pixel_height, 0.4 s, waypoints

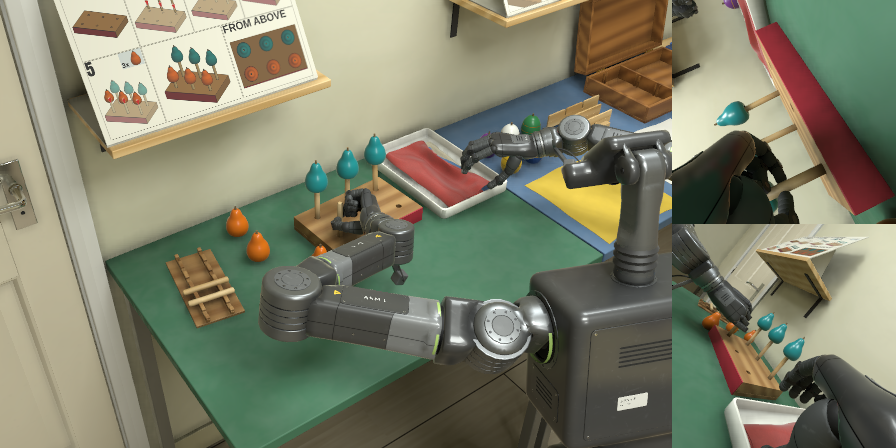R 322 988 1415, -58 82 3, -82 -58 -1, 62, tips 15 8 124, 21 85 125, 4 85 125, -13 86 121, -27 88 109. L -2 998 1281, -85 30 43, -45 0 -89, 1, tips 18 -34 106, 19 -57 108, 6 -43 67, -10 -40 61, -21 -40 55. Base. Camera 1083, 0 62 78, 100 0 0

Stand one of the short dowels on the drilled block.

R478175096500500500501t500499500i500500500m500500500l500500500 L334218075500500500499t500499499i500503499m500500500r500500500l501500500 B500500500
